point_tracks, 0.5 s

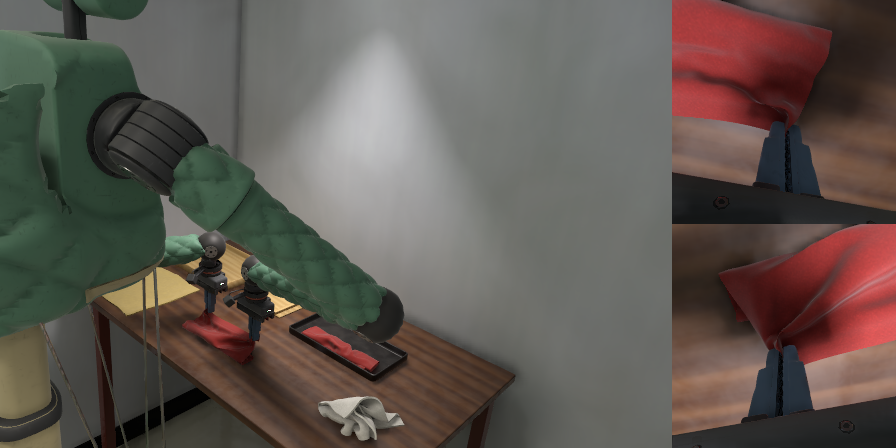R -237 322 1667, -9 93 35, -74 -30 60, 2. L -391 261 1791, -9 93 35, -75 -30 60, 2. Base. Camera 957, 9 -93 -35
0: (254.9, 297.5, 1.625)
1: (255.7, 335.8, 1.661)
2: (250.6, 332.7, 1.674)
10: (209.5, 272.1, 1.749)
11: (206.8, 305.5, 1.797)
12: (211.2, 308.3, 1.784)
base: (0.000, 0.000, 0.000)

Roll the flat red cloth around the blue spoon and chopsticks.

0: (256.2, 300.9, 1.633)
1: (257.2, 339.1, 1.668)
2: (252.0, 335.8, 1.682)
10: (211.9, 274.9, 1.759)
11: (209.0, 308.0, 1.808)
12: (213.5, 310.8, 1.795)
